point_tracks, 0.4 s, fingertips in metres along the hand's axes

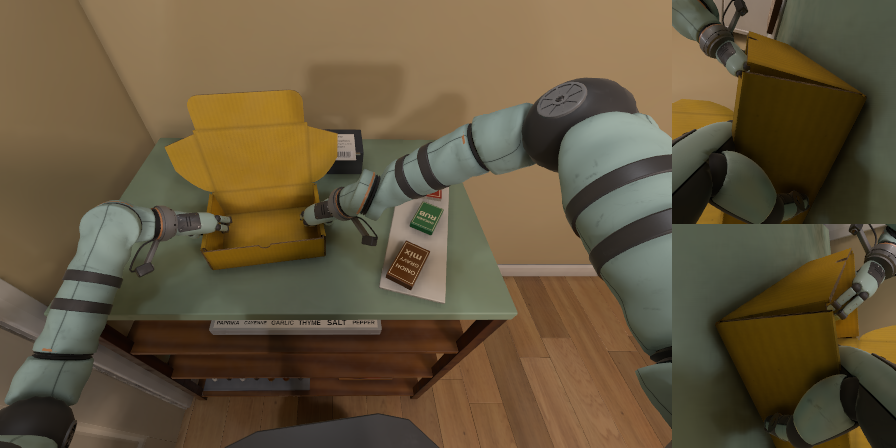R -40 -5 684, -3 15 99, -100 7 -4, 4, tips 10 31 104, 17 47 104, 4 49 104. L -264 13 657, 0 14 99, -96 26 -3, 11, tips 13 -27 104, 18 -50 104, 4 -51 104. Base. Camera 536, 1 -65 -76
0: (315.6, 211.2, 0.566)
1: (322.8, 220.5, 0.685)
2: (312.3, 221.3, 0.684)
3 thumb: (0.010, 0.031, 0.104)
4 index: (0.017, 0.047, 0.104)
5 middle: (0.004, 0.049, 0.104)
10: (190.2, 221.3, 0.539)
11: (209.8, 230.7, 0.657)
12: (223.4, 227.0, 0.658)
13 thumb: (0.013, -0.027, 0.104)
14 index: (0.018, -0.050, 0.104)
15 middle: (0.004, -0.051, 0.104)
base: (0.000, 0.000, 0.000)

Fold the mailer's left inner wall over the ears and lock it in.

0: (316.6, 211.8, 0.569)
1: (322.5, 220.9, 0.688)
2: (313.9, 221.5, 0.687)
3 thumb: (0.015, 0.047, 0.097)
4 index: (0.017, 0.039, 0.101)
5 middle: (0.003, 0.044, 0.102)
10: (190.1, 222.0, 0.539)
11: (212.5, 230.3, 0.657)
12: (221.2, 228.0, 0.658)
13 thumb: (0.017, -0.059, 0.087)
14 index: (0.017, -0.035, 0.097)
15 middle: (0.004, -0.043, 0.100)
base: (0.000, 0.000, -0.001)
